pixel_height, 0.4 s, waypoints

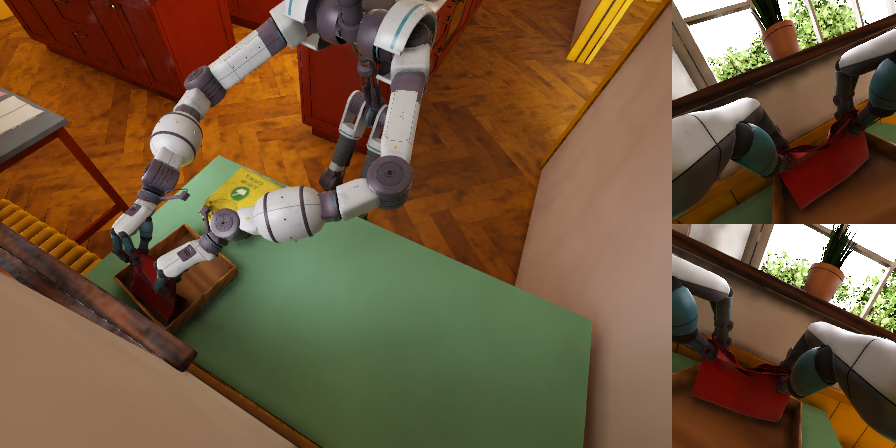R -565 840 459, -9 84 -54, -46 -52 -73, 0, tips 21 46 155, 30 66 156, 6 64 156. L -452 841 377, -48 84 -25, 55 51 66, 0, tips 21 -44 154, 29 -63 155, 6 -64 155. Base. Camera 974, 2 82 58, 100 -2 0

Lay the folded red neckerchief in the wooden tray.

R151253104502498499500t502527491i499485494m501490495 L181278103502498499500t503477492i500515494m501507497 B500500500
